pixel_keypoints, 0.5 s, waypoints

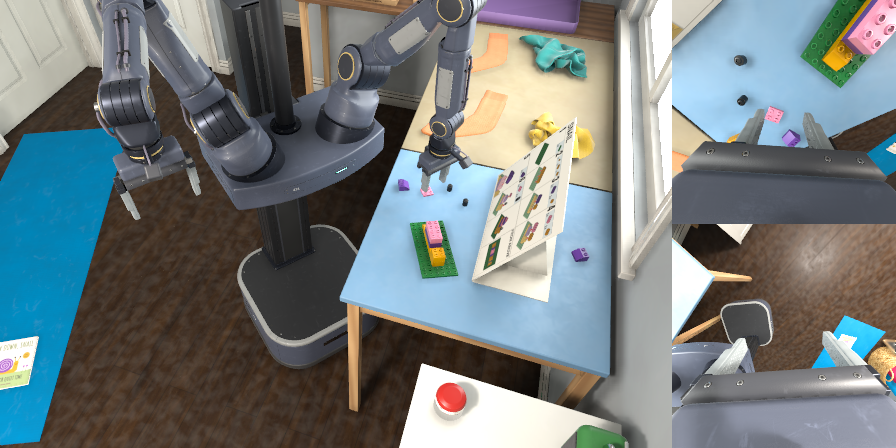R -326 -47 985, 3 65 76, -86 40 -31, 110. L 280 -119 1472, 0 63 78, -84 43 -34, 56. Base. Camera 1886, -3 -66 -75

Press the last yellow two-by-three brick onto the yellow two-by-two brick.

R311390500362442500297481500 L597347593588404581596382590 B500500500
